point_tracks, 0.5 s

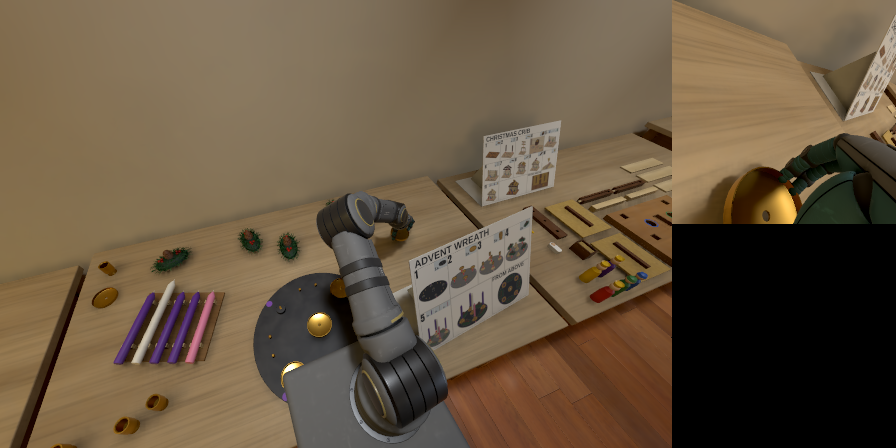R 236 30 944, 0 67 75, 74 -50 45, 61, tips 13 2 105, 18 76 106, 3 75 105. Base. Head -22 48. Camera 765, 0 -67 -74
0: (406.0, 208.1, 0.854)
1: (392.3, 237.1, 0.926)
2: (406.1, 225.7, 0.962)
3: (0.013, 0.002, 0.105)
4: (0.018, 0.076, 0.106)
5: (0.003, 0.075, 0.105)
base: (0.000, 0.000, 0.000)
head: (-0.383, 0.837)

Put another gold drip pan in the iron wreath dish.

0: (370.6, 210.5, 0.762)
1: (361.9, 242.8, 0.832)
2: (371.3, 229.7, 0.870)
3: (0.014, 0.015, 0.105)
4: (0.018, 0.069, 0.106)
5: (0.003, 0.070, 0.105)
